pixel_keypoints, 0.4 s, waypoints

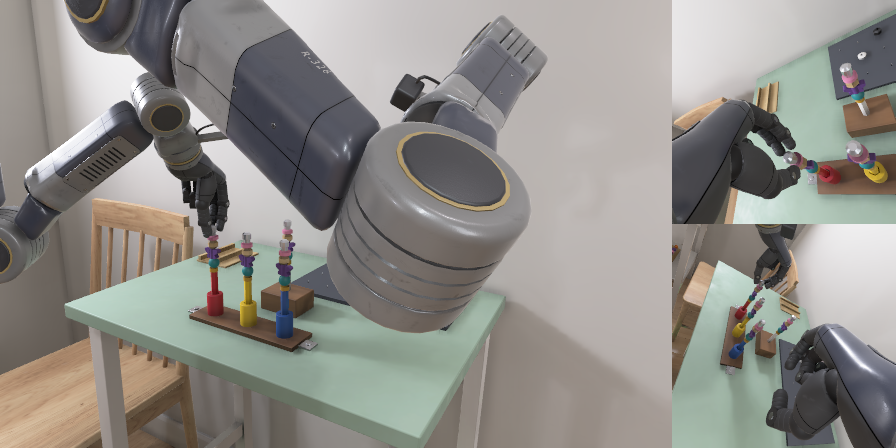R 57 -16 644, -13 91 38, -63 -38 68, 14, tips 17 27 106, 17 67 108, 6 44 74, -10 40 66, -21 39 59. L -212 3 828, -2 96 29, -14 29 -95, 18, tips 15 -31 124, 24 -63 125, 6 -64 125, -10 -40 66, -21 -39 59. Base. Camera 391, 2 -97 -26

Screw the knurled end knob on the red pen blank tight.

R558345500553488498532472502t500500500i500500500m500500500r500500500l500500500 L371396500372505506378498494t500495500i500505500m500505500r500500500l500500501 B500500500
